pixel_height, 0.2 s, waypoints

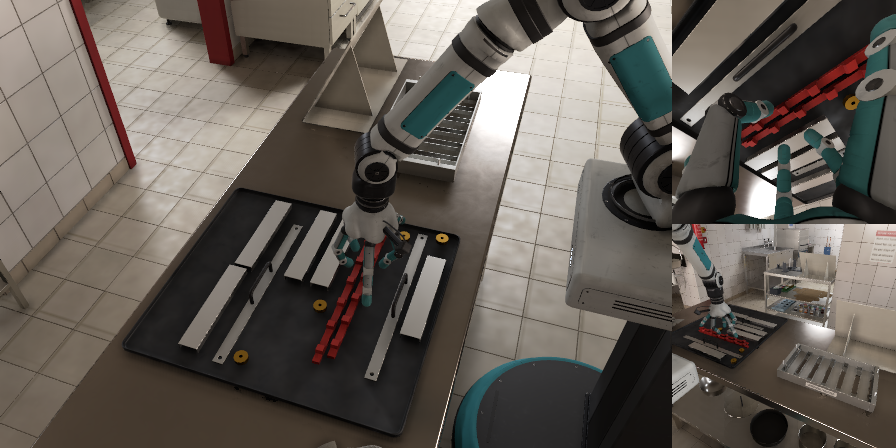R 27 856 797, -6 100 3, -93 -7 35, 54, tips 0 -33 146, 113 -36 129, 21 28 147, -22 30 147, -112 -36 129. Base. Camera 933, -3 69 72, 100 4 0

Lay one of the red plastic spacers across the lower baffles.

R366256077500500500480t500511500i501499500m493490500r507490500l500500500 B500500500
